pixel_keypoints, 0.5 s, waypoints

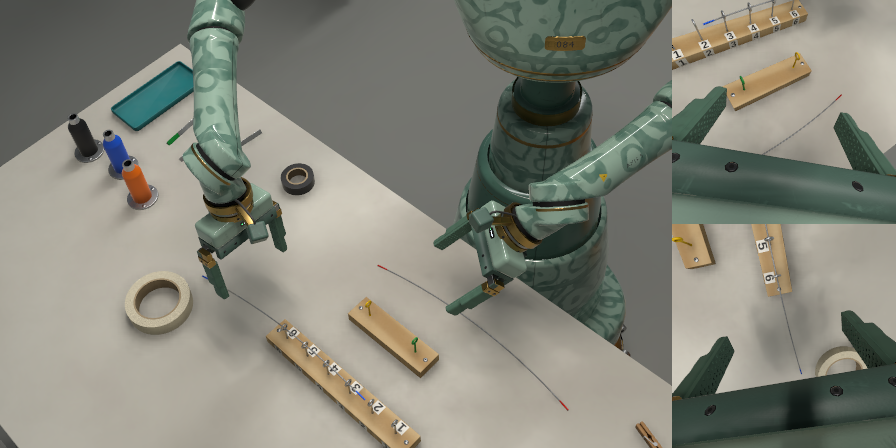R -129 64 1323, 16 72 67, -69 57 -44, 110. L 171 76 1315, -65 51 56, -8 -78 62, 110. Camera 1243, -10 -60 -80

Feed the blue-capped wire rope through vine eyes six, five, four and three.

done
